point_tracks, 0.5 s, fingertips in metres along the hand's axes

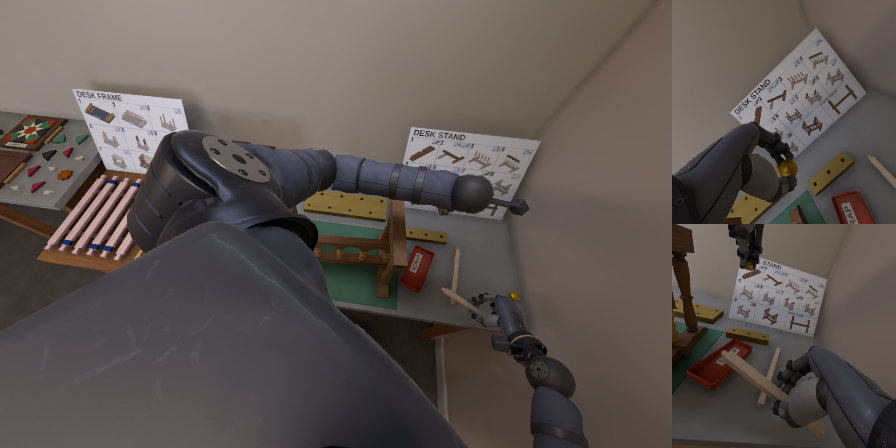R 385 228 679, -28 16 95, 41 -87 27, 10, tips 15 27 124, 23 53 125, 6 51 125, -10 42 56, -22 42 51. L 297 -50 670, 1 46 89, -30 85 -44, 19, tips 14 -27 125, 24 -61 126, 6 -61 125, -10 -43 55, -22 -42 50. Base. Head 54 61. Camera 801, 0 -48 -88
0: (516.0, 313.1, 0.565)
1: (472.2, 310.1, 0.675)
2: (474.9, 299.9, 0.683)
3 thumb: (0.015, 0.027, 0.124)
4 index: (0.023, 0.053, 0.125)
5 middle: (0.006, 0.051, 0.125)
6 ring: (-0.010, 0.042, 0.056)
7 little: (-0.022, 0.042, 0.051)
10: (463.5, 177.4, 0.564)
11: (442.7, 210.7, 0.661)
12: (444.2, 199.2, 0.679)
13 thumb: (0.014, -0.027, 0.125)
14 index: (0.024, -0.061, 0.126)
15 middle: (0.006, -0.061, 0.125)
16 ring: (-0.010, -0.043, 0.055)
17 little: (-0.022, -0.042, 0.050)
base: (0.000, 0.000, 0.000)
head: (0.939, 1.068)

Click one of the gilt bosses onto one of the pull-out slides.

0: (519.1, 316.4, 0.559)
1: (468.2, 298.3, 0.663)
2: (471.9, 292.1, 0.667)
3 thumb: (0.016, 0.036, 0.123)
4 index: (0.023, 0.051, 0.124)
5 middle: (0.006, 0.047, 0.123)
10: (493.4, 214.2, 0.500)
11: (464.3, 242.1, 0.601)
12: (468.3, 235.0, 0.610)
13 thumb: (0.015, -0.044, 0.120)
14 index: (0.022, -0.053, 0.123)
15 middle: (0.005, -0.054, 0.122)
16 ring: (-0.010, -0.044, 0.055)
